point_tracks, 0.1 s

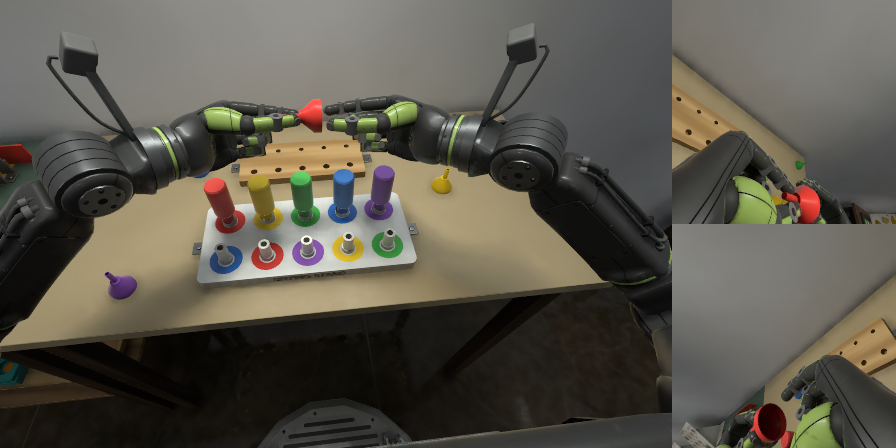R 0 -136 410, -100 4 -7, -8 -54 84, 33, tips 15 13 124, 15 79 125, 6 43 74, -10 40 66, -21 39 60. L -60 -134 408, 99 -10 10, 14 53 -84, 0, tips 15 -34 125, 16 -54 126, 6 -44 72, -10 -40 64, -21 -39 58. Base. Camera 484, 0 -60 -80
0: (427.6, 114.0, 0.418)
1: (337.0, 121.6, 0.387)
2: (333.5, 110.6, 0.432)
3: (0.015, 0.013, 0.124)
4: (0.015, 0.079, 0.125)
5: (0.006, 0.043, 0.074)
6: (-0.010, 0.040, 0.066)
7: (-0.021, 0.039, 0.060)
10: (188.6, 123.4, 0.396)
11: (287.2, 118.7, 0.399)
12: (287.0, 114.6, 0.416)
13: (0.015, -0.034, 0.125)
14: (0.016, -0.054, 0.126)
15: (0.006, -0.044, 0.072)
16: (-0.010, -0.040, 0.064)
17: (-0.021, -0.039, 0.058)
base: (0.000, 0.000, 0.000)

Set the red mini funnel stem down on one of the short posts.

0: (418.8, 115.7, 0.416)
1: (326.5, 121.2, 0.388)
2: (324.8, 111.1, 0.428)
3: (0.015, 0.016, 0.124)
4: (0.015, 0.074, 0.125)
10: (188.6, 123.4, 0.396)
11: (287.1, 118.7, 0.399)
12: (286.9, 114.5, 0.416)
13: (0.015, -0.036, 0.124)
14: (0.016, -0.053, 0.125)
16: (-0.010, -0.040, 0.065)
17: (-0.021, -0.039, 0.059)
